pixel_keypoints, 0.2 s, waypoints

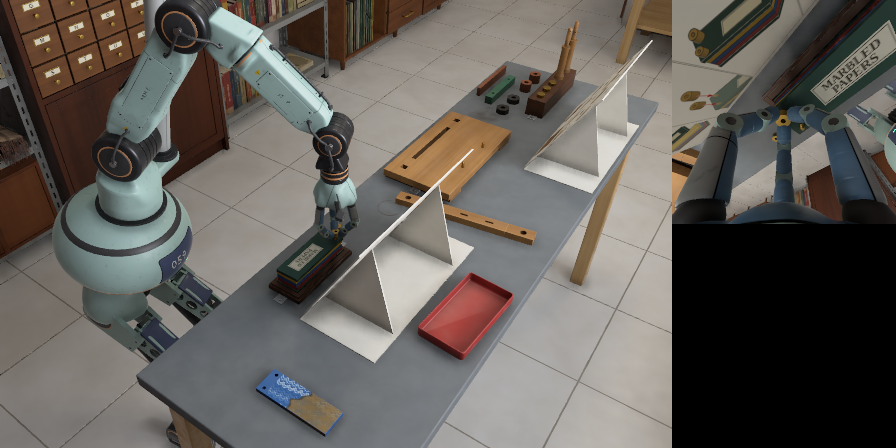R -1 15 1416, 1 76 65, -92 -24 31, 12, tips 0 -14 146, 12 6 146, -13 7 146. Base. Camera 1004, -1 -77 -64

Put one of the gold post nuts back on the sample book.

R498446501503511502494508499t500508496i489495495m511494493 B500500500
